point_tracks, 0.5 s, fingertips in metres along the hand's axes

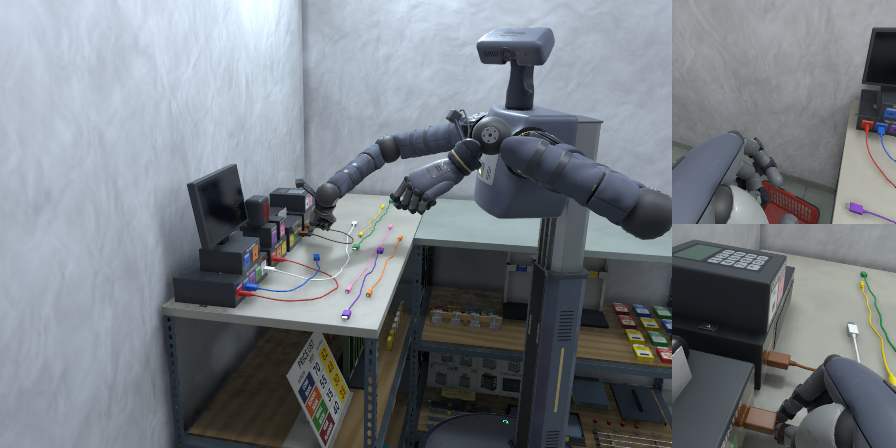R -89 28 1995, -45 79 42, 35 -28 89, 0, tips 11 46 123, 15 60 128, 6 45 63, -10 43 56, -22 42 51. L 158 -32 1240, -21 69 69, 91 -12 39, 15, tips 17 -26 106, 17 -68 108, 7 -44 74, -10 -40 66, -21 -39 60. Base. Camera 636, 0 -96 -29
0: (324.3, 202.6, 1.944)
1: (307.4, 232.1, 1.986)
2: (309.7, 230.4, 2.004)
3 thumb: (0.011, 0.046, 0.123)
4 index: (0.015, 0.060, 0.128)
5 middle: (0.006, 0.045, 0.063)
6 ring: (-0.010, 0.043, 0.056)
7 little: (-0.022, 0.042, 0.051)
10: (428.5, 163.9, 1.157)
11: (417.6, 206.9, 1.247)
12: (403.1, 208.7, 1.233)
13 thumb: (0.017, -0.026, 0.106)
14 index: (0.017, -0.068, 0.108)
15 middle: (0.007, -0.044, 0.074)
16 ring: (-0.010, -0.040, 0.066)
17 little: (-0.021, -0.039, 0.060)
base: (0.000, 0.000, 0.000)

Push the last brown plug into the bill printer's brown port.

0: (314.7, 203.1, 1.950)
1: (297.3, 232.4, 1.990)
2: (299.7, 230.7, 2.008)
3 thumb: (0.018, 0.067, 0.113)
4 index: (0.022, 0.027, 0.113)
5 middle: (0.006, 0.044, 0.063)
6 ring: (-0.010, 0.044, 0.056)
10: (425.0, 164.5, 1.159)
11: (414.6, 207.5, 1.249)
12: (400.1, 209.3, 1.235)
16 ring: (-0.010, -0.040, 0.065)
base: (0.000, 0.000, -0.001)
